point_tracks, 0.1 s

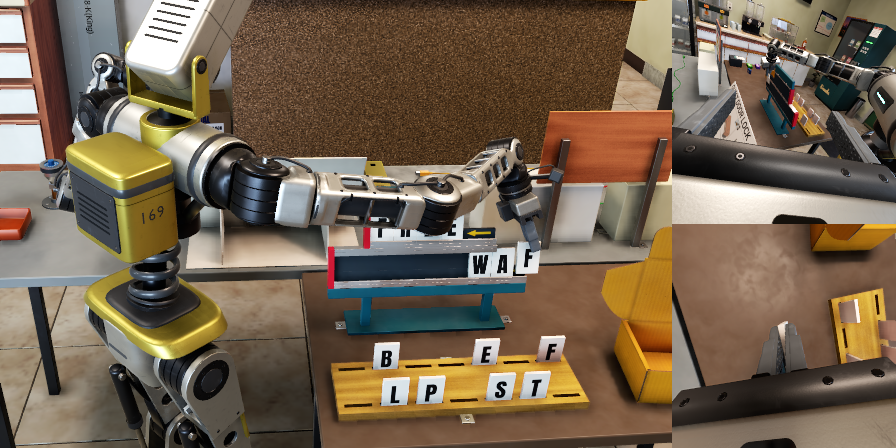R 410 43 1592, 36 87 33, 11 31 -94, 5. L -308 -291 1646, 93 26 -25, -34 39 -86, 110. Base. Camera 1804, 4 -87 -50
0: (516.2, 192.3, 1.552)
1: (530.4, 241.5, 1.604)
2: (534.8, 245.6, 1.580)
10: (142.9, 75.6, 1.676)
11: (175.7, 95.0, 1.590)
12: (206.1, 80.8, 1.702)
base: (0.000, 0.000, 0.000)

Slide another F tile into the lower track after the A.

0: (515.0, 195.6, 1.558)
1: (529.8, 244.9, 1.606)
2: (533.2, 248.1, 1.588)
10: (142.9, 75.6, 1.676)
11: (175.6, 95.0, 1.590)
12: (206.1, 80.7, 1.701)
